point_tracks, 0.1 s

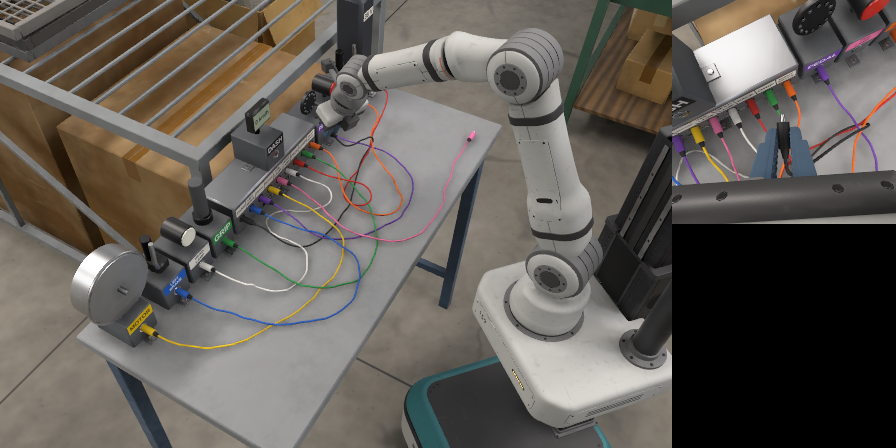R -13 -219 1486, -26 34 90, 79 -46 40, 13. Base. Camera 1956, 0 -67 -75
0: (343.2, 102.7, 1.378)
1: (324.0, 132.0, 1.480)
2: (335.1, 126.4, 1.493)
base: (0.000, 0.000, 0.000)

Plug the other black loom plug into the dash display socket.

0: (332.0, 113.3, 1.353)
1: (313.1, 143.6, 1.453)
2: (319.2, 139.4, 1.462)
base: (0.000, 0.000, 0.001)
